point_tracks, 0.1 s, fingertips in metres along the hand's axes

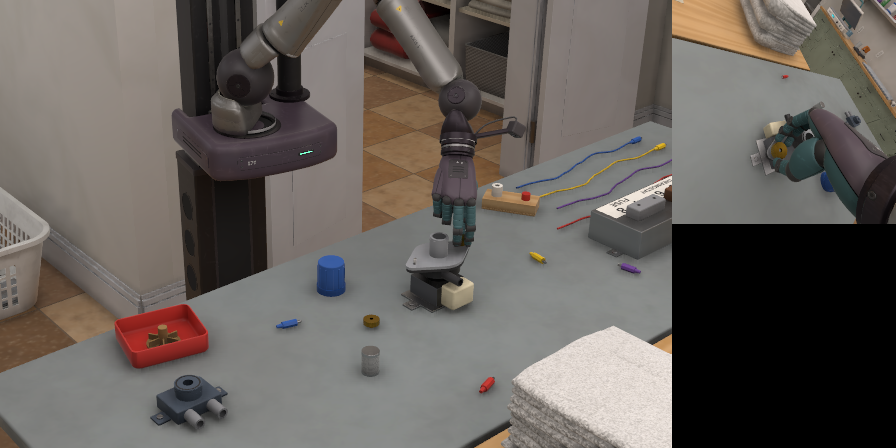R 223 18 1976, 0 89 45, -10 45 -89, 24, tips 13 27 125, 25 65 125, 5 66 126, -10 43 56, -22 42 51. Base. Camera 1014, 0 -89 -45
0: (465.1, 171.1, 1.922)
1: (461.2, 227.7, 1.996)
2: (461.3, 238.9, 1.957)
3 thumb: (0.013, 0.027, 0.125)
4 index: (0.025, 0.065, 0.125)
5 middle: (0.005, 0.066, 0.126)
6 ring: (-0.010, 0.043, 0.056)
7 little: (-0.022, 0.042, 0.051)
base: (0.000, 0.000, 0.000)

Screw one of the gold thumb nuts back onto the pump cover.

0: (463.0, 153.6, 1.902)
1: (457.7, 209.6, 1.982)
2: (460.4, 224.4, 1.930)
3 thumb: (0.013, 0.018, 0.124)
4 index: (0.025, 0.074, 0.125)
5 middle: (0.005, 0.075, 0.125)
6 ring: (-0.010, 0.042, 0.057)
7 little: (-0.022, 0.042, 0.053)
